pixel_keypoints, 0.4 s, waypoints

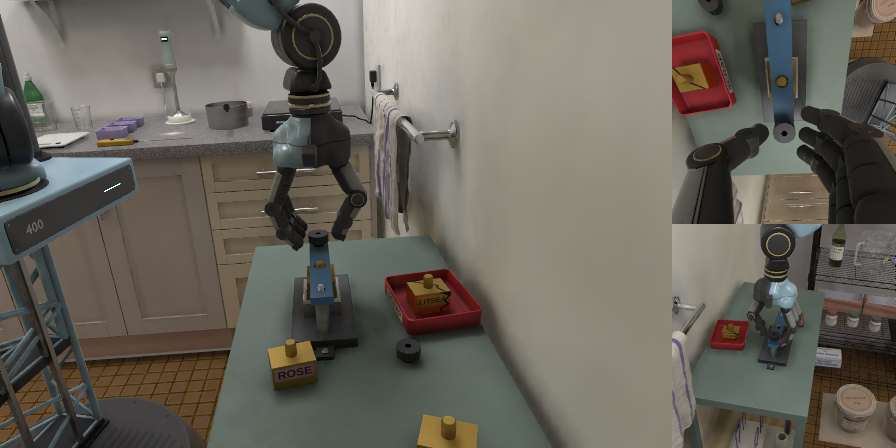R -28 5 748, 5 92 38, -100 3 6, 40, tips 0 -33 176, 30 30 178, 0 30 178, -30 30 178. Camera 403, -5 -92 -38

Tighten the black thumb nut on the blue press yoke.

R476393501501501511461509491t500500500i500500500m500500500r500500500
